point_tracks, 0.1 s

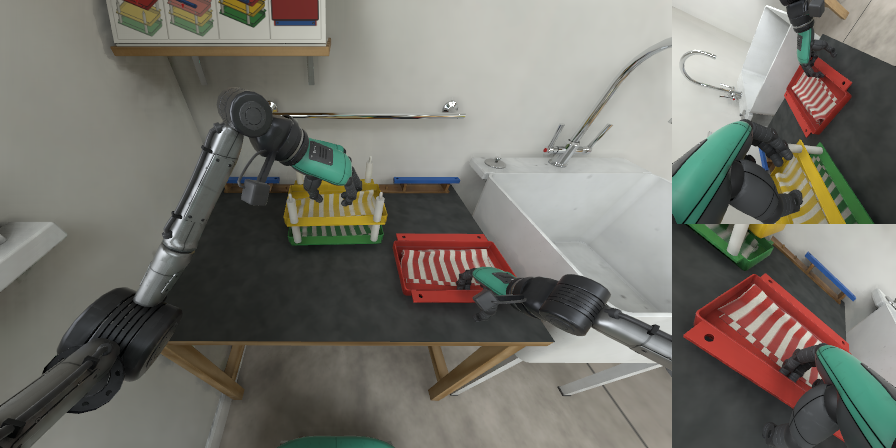R 310 179 522, -1 72 69, 0 -69 72, 55, tips 15 12 124, 24 82 125, 6 82 125, -10 40 66, -22 39 59. L -8 -53 455, 1 37 93, -100 0 1, 36, tips 15 -21 124, 24 -72 125, 6 -72 125, -10 -40 66, -21 -39 60. Base. Head 0 33. Camera 512, 0 -73 -69
0: (495.5, 270.4, 0.439)
1: (477.0, 316.6, 0.495)
2: (463.0, 286.1, 0.549)
3: (0.015, 0.012, 0.124)
4: (0.024, 0.082, 0.125)
5: (0.006, 0.082, 0.125)
6: (-0.010, 0.040, 0.066)
7: (-0.022, 0.039, 0.059)
10: (329.0, 158.6, 0.344)
11: (317.1, 196.8, 0.456)
12: (345.0, 196.7, 0.455)
13: (0.015, -0.021, 0.124)
14: (0.024, -0.072, 0.125)
15: (0.006, -0.072, 0.125)
16: (-0.010, -0.040, 0.066)
17: (-0.021, -0.039, 0.060)
base: (0.000, 0.000, 0.000)
head: (0.001, 0.574)

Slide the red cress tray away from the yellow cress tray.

0: (495.7, 270.5, 0.439)
1: (476.9, 316.4, 0.495)
2: (463.2, 286.3, 0.548)
3: (0.015, 0.013, 0.124)
4: (0.024, 0.081, 0.125)
5: (0.006, 0.081, 0.125)
7: (-0.021, 0.039, 0.059)
10: (329.0, 158.7, 0.343)
11: (317.0, 196.8, 0.455)
12: (345.1, 196.7, 0.454)
base: (-0.007, 0.000, 0.000)
